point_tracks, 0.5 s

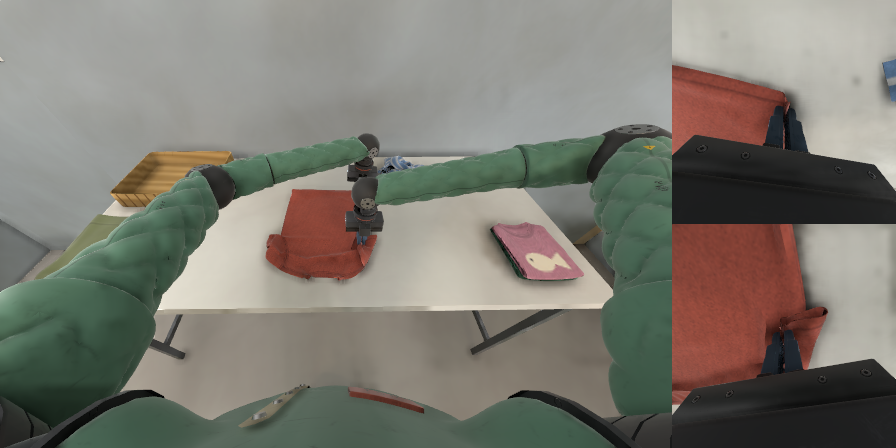R 85 56 756, 0 66 75, 100 0 0, 4. L 94 -128 925, -5 66 75, 100 6 1, 5. Base. Head 0 48. Camera 1423, 0 -66 -75
0: (363.6, 215.0, 0.666)
1: (356.7, 239.5, 0.756)
2: (363.8, 239.5, 0.756)
10: (362.0, 167.6, 0.835)
11: (360.8, 192.3, 0.925)
12: (354.9, 191.9, 0.925)
base: (0.000, 0.000, 0.000)
head: (0.001, 0.836)

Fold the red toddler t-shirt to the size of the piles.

0: (365.7, 205.0, 0.628)
1: (357.9, 232.1, 0.718)
2: (366.0, 232.1, 0.718)
10: (360.2, 164.3, 0.823)
11: (359.7, 189.7, 0.913)
12: (353.3, 189.3, 0.913)
head: (0.001, 0.835)
